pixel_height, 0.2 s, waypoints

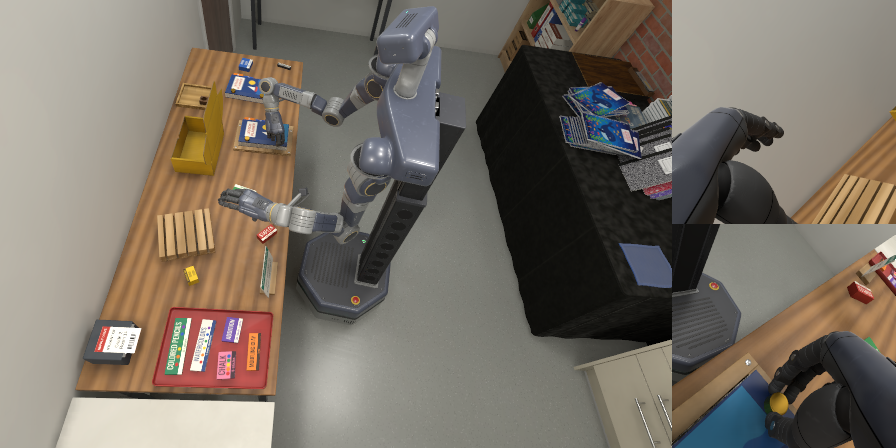R -77 1267 1196, 1 100 -1, 31 -1 -95, 14, tips 15 32 124, 24 61 125, 6 61 125, -10 40 59, -21 40 53. L -152 993 648, -53 82 23, 75 57 -33, 96, tips 15 12 123, 21 -106 124, 4 -106 125, -13 -107 122, -28 -104 102. Base. Camera 1322, 12 85 52, 99 -14 0

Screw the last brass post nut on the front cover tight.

R278140055500555500486t502511497i499494498m500495498r500501498l500501499 L240205329500500500500 B500500500
